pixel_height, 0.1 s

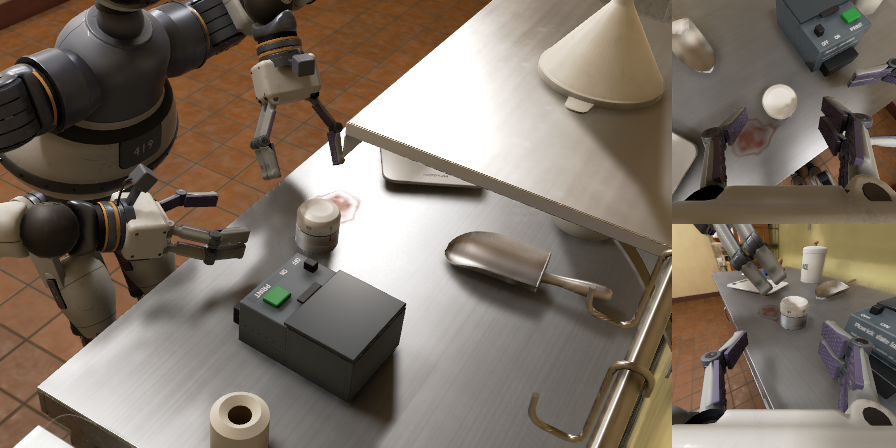R -93 715 894, 85 23 47, 48 0 -88, 90. L 13 667 973, 28 78 -56, -90 0 -44, 90. Camera 779, 5 62 78, 100 -8 0

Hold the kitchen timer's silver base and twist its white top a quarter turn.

R222219064 L311165112499496500500
